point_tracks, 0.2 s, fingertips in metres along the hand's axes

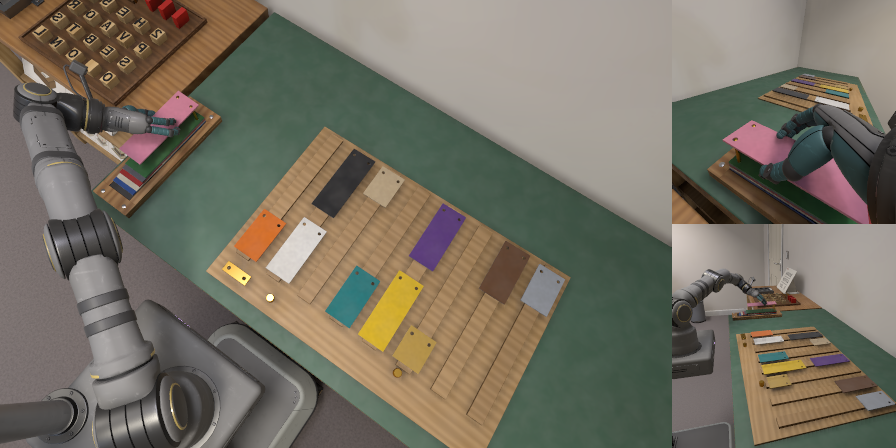R -360 -217 881, 36 -24 90, 87 42 -24, 47, tips 13 7 105, 18 60 105, 4 73 106. Base. Camera 1702, 4 -34 -94
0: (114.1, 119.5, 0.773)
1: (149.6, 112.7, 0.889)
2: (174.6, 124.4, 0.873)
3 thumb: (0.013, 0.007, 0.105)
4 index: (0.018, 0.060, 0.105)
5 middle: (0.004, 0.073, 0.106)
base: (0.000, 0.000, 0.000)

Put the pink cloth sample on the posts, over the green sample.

0: (114.1, 120.6, 0.773)
1: (152.3, 114.9, 0.887)
2: (171.7, 124.0, 0.875)
3 thumb: (0.012, 0.015, 0.104)
5 middle: (0.004, 0.067, 0.105)
